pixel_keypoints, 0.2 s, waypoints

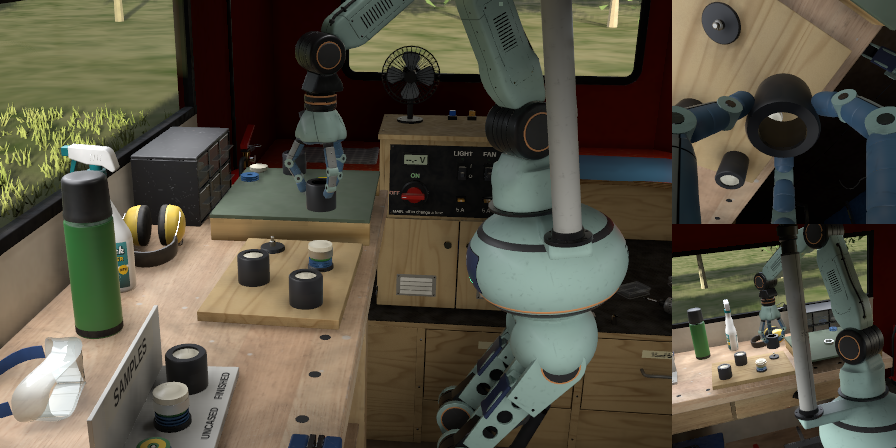R -28 -73 1561, 0 94 33, 99 5 -14, 52, tips 0 -35 146, 29 16 146, -30 17 146. Base. Camera 609, 0 -94 -33

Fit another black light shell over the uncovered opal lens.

R484357488469450485499450491t500512496i486490494m515491494 B500500500
